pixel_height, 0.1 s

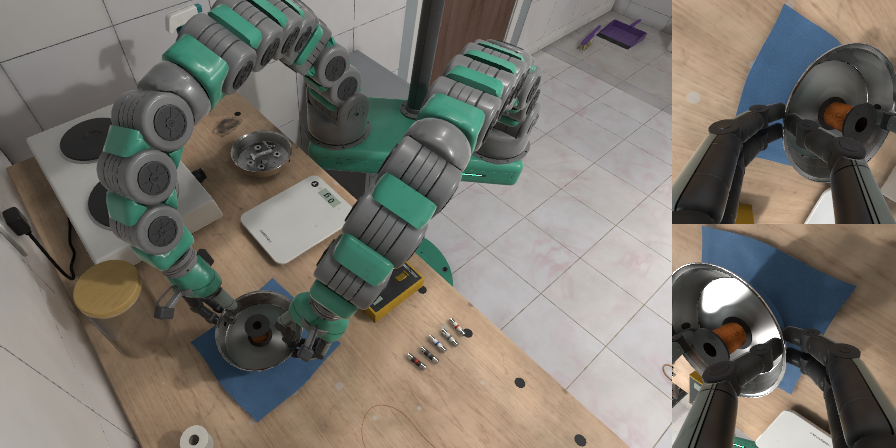R -196 731 369, 32 94 -13, -87 34 36, 0, tips 0 -8 145, 12 6 147, -12 5 146. L -68 731 317, -38 93 -3, -87 -34 36, 0, tips 0 8 145, 12 -5 146, -12 -6 147. Camera 796, 0 78 62, 100 0 0

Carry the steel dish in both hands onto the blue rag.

R226317060500500500500t500525484i500477487m500479488 L296345060500500500501t500474484i500521489m500524487
